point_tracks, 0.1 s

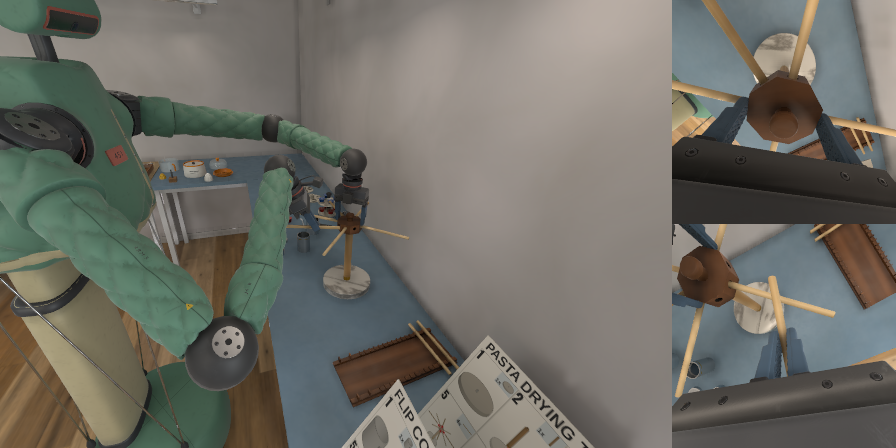R -65 5 948, 45 75 48, 9 49 -87, 9. L 51 -18 1077, -3 88 47, 92 21 -34, 83. Base. Camera 789, 3 -88 -48
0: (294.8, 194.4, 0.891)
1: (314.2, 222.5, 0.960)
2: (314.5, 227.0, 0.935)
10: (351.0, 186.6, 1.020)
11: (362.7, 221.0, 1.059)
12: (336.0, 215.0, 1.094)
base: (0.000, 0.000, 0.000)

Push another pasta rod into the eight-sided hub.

0: (286.3, 198.8, 0.926)
1: (306.1, 224.4, 0.999)
2: (307.1, 227.3, 0.982)
10: (351.2, 186.8, 1.020)
11: (361.6, 220.9, 1.061)
12: (337.4, 215.4, 1.093)
